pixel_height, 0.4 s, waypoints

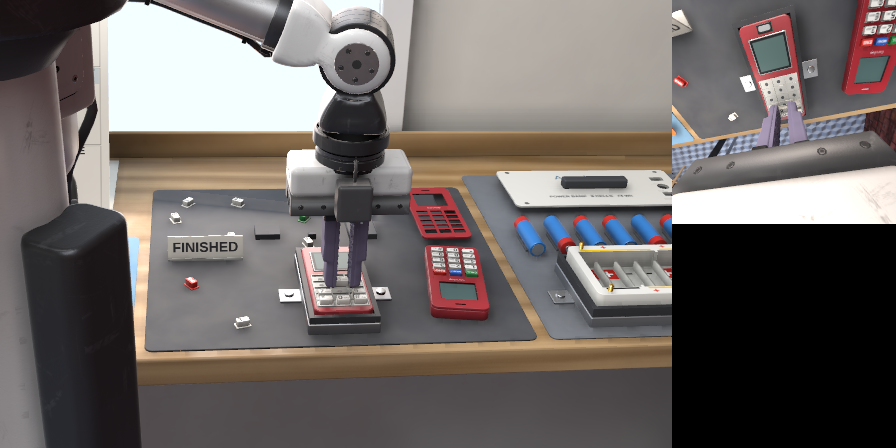R 33 503 867, 0 100 1, 99 0 13, 12. Base. Camera 554, 2 46 89, 100 -5 0

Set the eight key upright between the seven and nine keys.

R341277043500500500498 B500500500
